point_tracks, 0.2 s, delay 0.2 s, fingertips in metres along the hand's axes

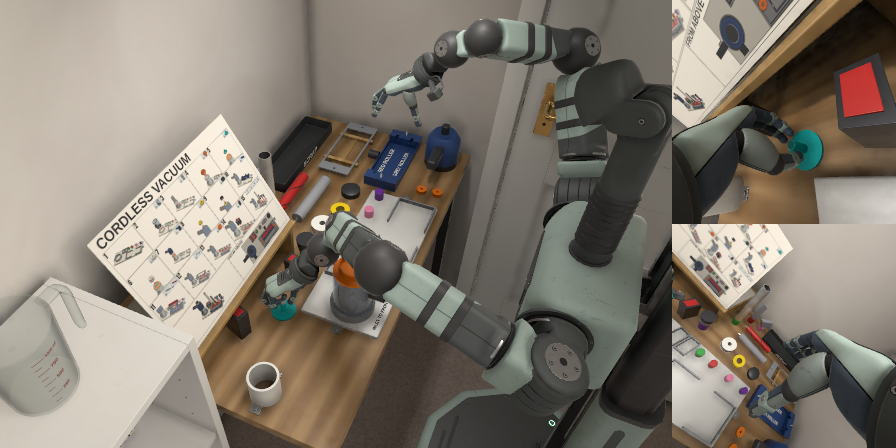R 132 -233 1254, 1 70 71, -91 -29 29, 81, tips 13 -10 103, 18 89 104, 3 90 105, -11 90 102. L -121 176 1306, 1 70 71, 99 -8 7, 22, tips 13 -23 104, 20 -58 105, 5 -58 105, -9 -34 54. Base. Camera 1092, 0 -70 -71
0: (399.6, 67.0, 1.169)
1: (417.5, 121.7, 1.240)
2: (374.1, 110.8, 1.269)
3 thumb: (0.013, -0.010, 0.103)
4 index: (0.018, 0.089, 0.104)
5 middle: (0.003, 0.090, 0.105)
6 ring: (-0.011, 0.090, 0.102)
10: (277.2, 266.2, 1.221)
11: (291.0, 299.5, 1.308)
12: (272.3, 301.3, 1.305)
13 thumb: (0.013, -0.023, 0.104)
14 index: (0.020, -0.058, 0.105)
15 middle: (0.005, -0.058, 0.105)
16 ring: (-0.009, -0.034, 0.054)
base: (0.000, 0.000, 0.000)

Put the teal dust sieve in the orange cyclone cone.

0: (399.7, 66.9, 1.169)
1: (417.6, 121.6, 1.239)
2: (374.2, 110.9, 1.269)
10: (278.1, 267.3, 1.225)
11: (291.5, 300.6, 1.312)
12: (272.7, 302.1, 1.309)
13 thumb: (0.013, -0.023, 0.105)
14 index: (0.020, -0.056, 0.106)
15 middle: (0.005, -0.056, 0.106)
16 ring: (-0.009, -0.034, 0.055)
